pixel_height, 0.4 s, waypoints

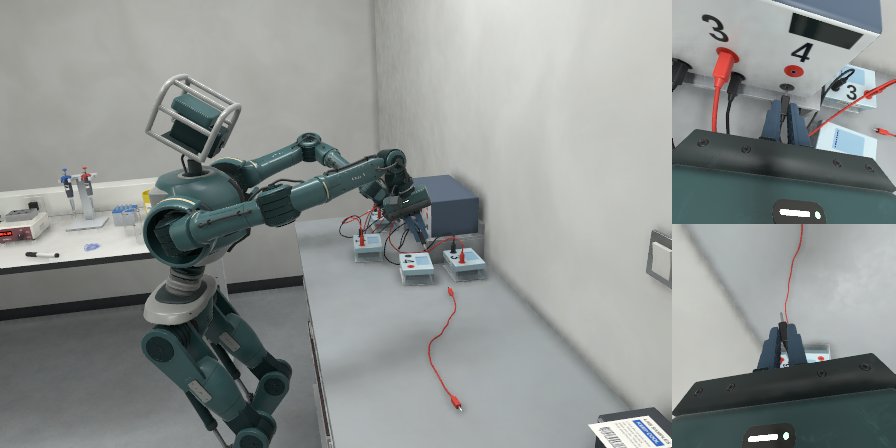R 183 520 1302, 34 94 -2, -94 34 7, 11. L 224 645 1708, 70 71 9, 13 0 -99, 11. Base. Camera 765, -2 34 94, 100 6 0

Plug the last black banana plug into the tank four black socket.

R420234245500500500489 L416225118500500500489 B500500500
